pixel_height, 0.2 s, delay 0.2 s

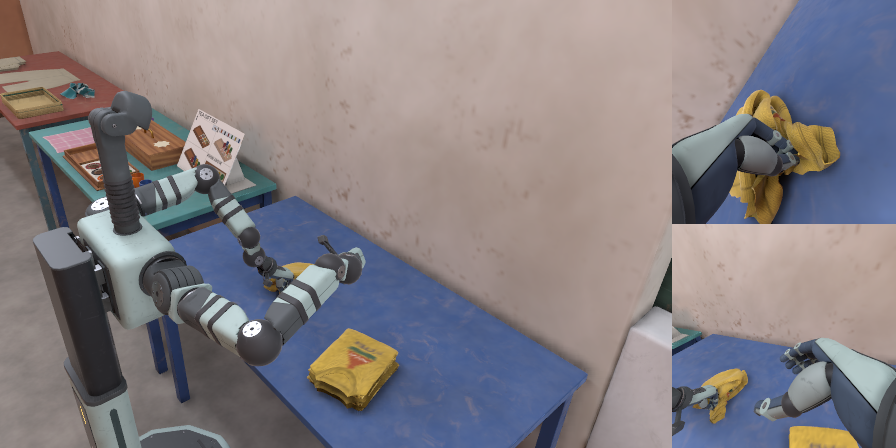R 20 826 1206, -49 62 62, 78 -1 63, 60, tips 13 3 105, 18 76 106, 3 75 105, -10 76 102. L -153 1134 1461, 0 100 0, -84 0 -55, 0, tips 12 -33 105, 19 -41 105, 3 -39 105, -10 -38 102. Base. Camera 1151, 1 51 86, 100 -2 0

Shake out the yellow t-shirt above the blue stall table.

R338260326500500500501t500500500i500500500m500500500r500500500 L284292019t507459473i495526484m502512493r500501501 B500500500
